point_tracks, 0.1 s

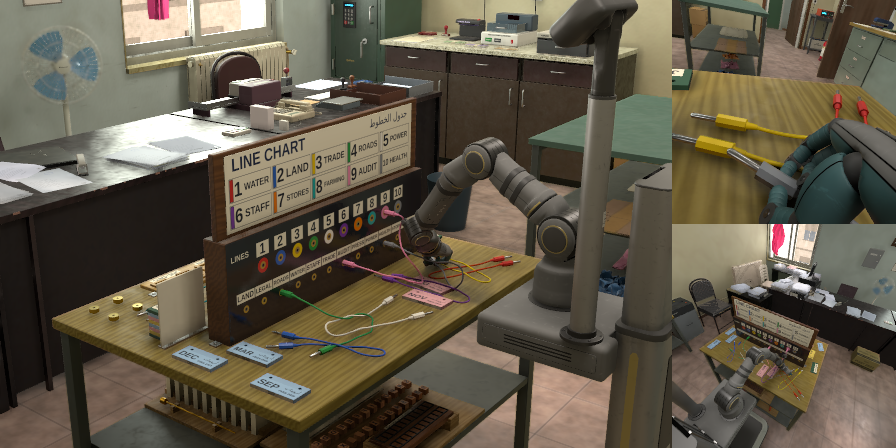R 276 115 2566, -18 63 75, 94 -11 32, 2, tips 14 28 89, 15 49 91, 6 37 58. Base. Camera 942, -1 -95 -32
0: (445.0, 237.4, 2.475)
1: (429.7, 264.4, 2.562)
2: (436.7, 263.4, 2.569)
3: (0.014, 0.028, 0.089)
4: (0.015, 0.049, 0.091)
5: (0.006, 0.037, 0.058)
base: (0.000, 0.000, 0.000)

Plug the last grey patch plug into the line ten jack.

0: (448.2, 230.0, 2.466)
1: (433.3, 257.4, 2.553)
2: (439.7, 256.5, 2.560)
3: (0.018, 0.052, 0.073)
4: (0.022, 0.025, 0.071)
5: (0.006, 0.037, 0.056)
